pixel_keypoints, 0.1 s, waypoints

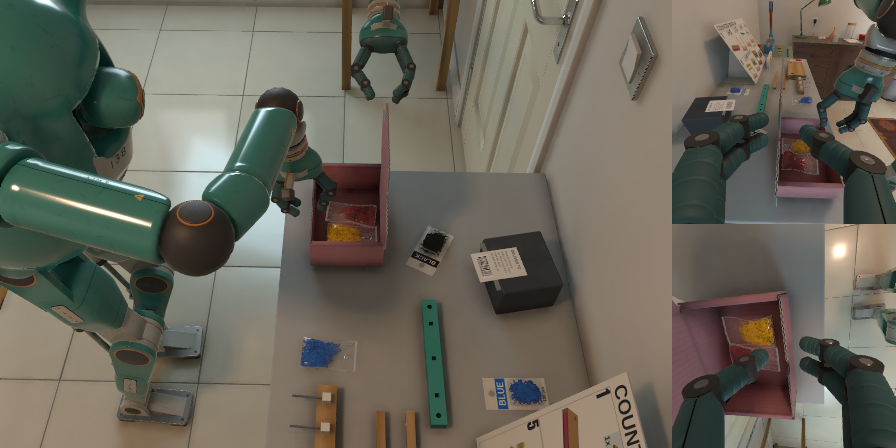R -51 -35 1227, 16 59 79, -98 3 17, 30, tips 0 -24 146, 12 23 147, -12 23 147. L 85 -237 1210, -2 96 -28, -100 -2 2, 30, tips 0 24 146, 12 -23 147, -12 -23 147. Base. Camera 1073, 0 -60 -80

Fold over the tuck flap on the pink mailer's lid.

R459406503485470504461473502t500500500i500500500m500500500 L546213499534301499559301499t500499499i500499500m500500500 B500500500
